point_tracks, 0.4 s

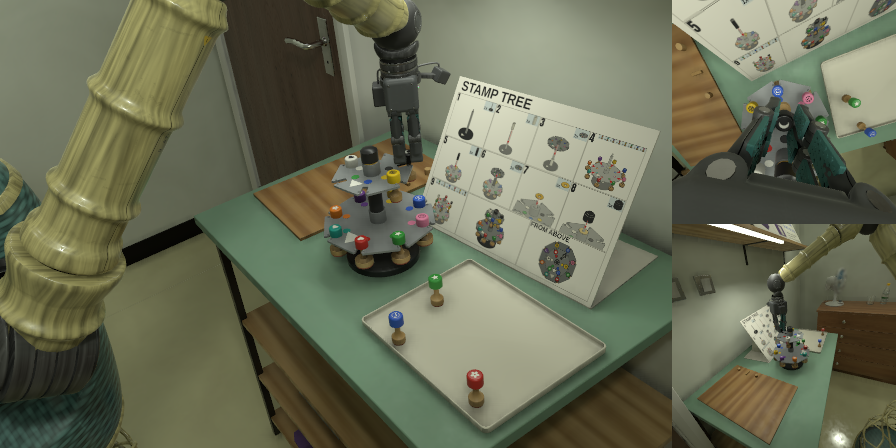R 129 -135 1218, 15 83 54, -8 55 -83, 21. Base. Camera 779, -15 -83 -54
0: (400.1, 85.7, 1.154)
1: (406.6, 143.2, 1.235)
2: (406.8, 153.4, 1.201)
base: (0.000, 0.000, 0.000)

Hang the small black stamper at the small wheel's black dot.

0: (390.7, 89.9, 1.154)
1: (397.7, 149.7, 1.227)
2: (397.7, 154.8, 1.210)
